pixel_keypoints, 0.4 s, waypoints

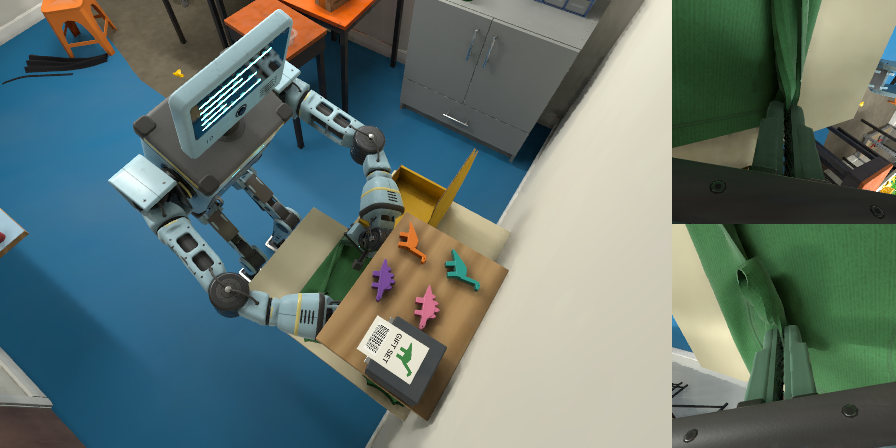R -48 261 1152, -42 10 90, 69 68 25, 4. L 35 56 1264, -48 4 87, -64 -69 -32, 4. Base. Camera 1936, -3 -46 -89

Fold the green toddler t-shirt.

R501636508482626507485631506 L530524502508522502511526500
